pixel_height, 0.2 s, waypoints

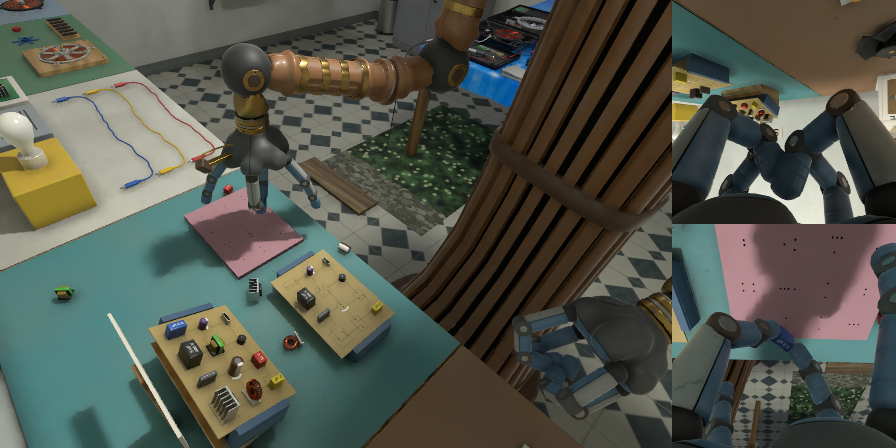R -126 558 625, 1 100 1, 1 -1 100, 22, tips 0 -20 178, 116 0 177, 1 22 178, -116 0 177. L 282 516 223, -75 63 -17, 59 54 -59, 0, tips 0 4 97, 6 -4 110, 0 -13 127, -9 4 121. Base. Camera 652, 4 70 71, 100 -6 0

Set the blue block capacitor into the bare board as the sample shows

R268217094502529498486t500507496i500500500m500490495r500500500 L516383135501499500500t500505565i502503418m500501399r496494404 B500500500
